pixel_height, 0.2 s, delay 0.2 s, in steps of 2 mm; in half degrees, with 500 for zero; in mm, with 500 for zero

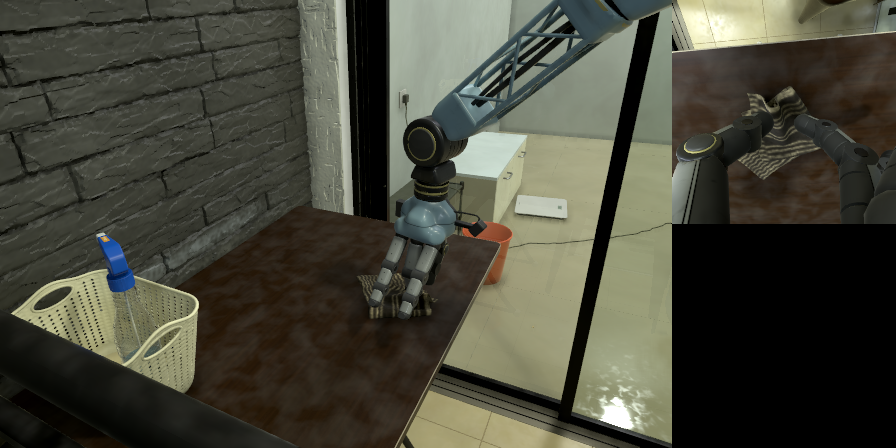R 142 503 785, -4 100 1, -60 -2 -80, 22, tips 0 -24 176, 30 125 157, 0 22 178, -30 122 159. Camera 1299, -2 43 90, 100 5 0

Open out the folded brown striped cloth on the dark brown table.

R423278397499532501485t500508498i500497502m500489497r500501499
